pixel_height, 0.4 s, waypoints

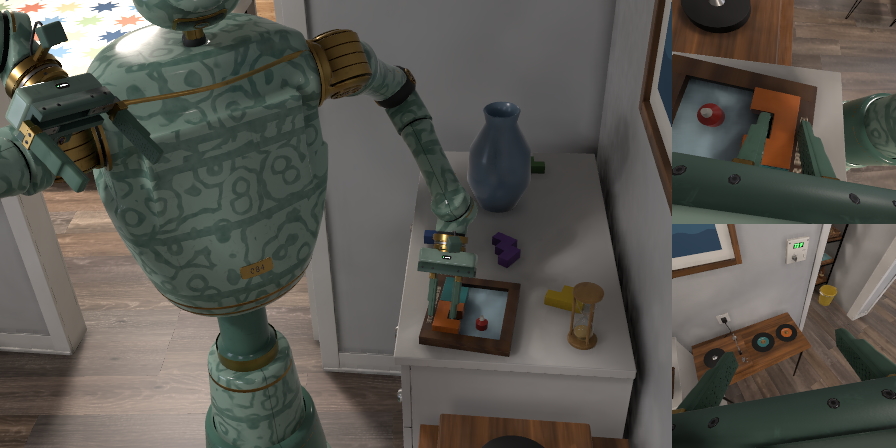R -283 453 802, 66 54 -53, -48 -24 -85, 110. L 133 1081 1241, -18 78 -59, -96 0 28, 32. Base. Camera 1118, -4 57 82, 100 7 0

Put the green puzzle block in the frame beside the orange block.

R115164665 L442294080500500499500 B500500500
